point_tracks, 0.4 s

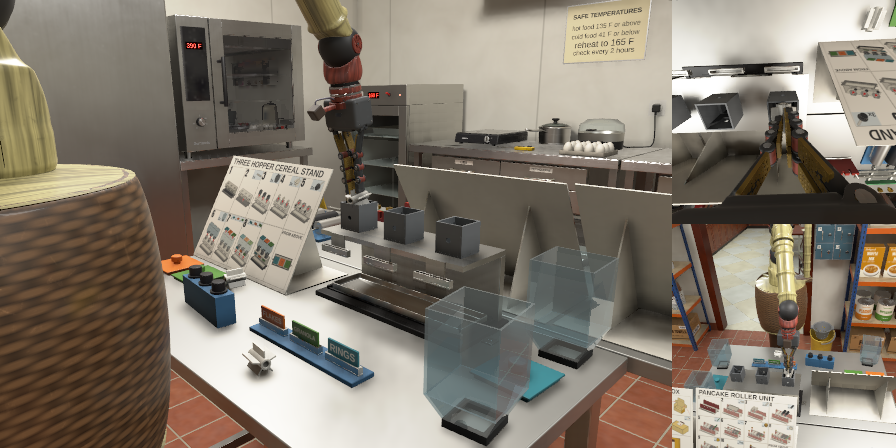R 43 -84 1106, 13 93 34, -68 -17 72, 2. Base. Camera 435, -2 -97 -24
0: (348.8, 126.3, 1.065)
1: (359.4, 183.8, 1.098)
2: (352.0, 182.6, 1.113)
base: (0.000, 0.000, 0.000)

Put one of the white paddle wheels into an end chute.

0: (354.9, 128.7, 1.077)
1: (360.4, 186.9, 1.102)
2: (353.5, 185.7, 1.116)
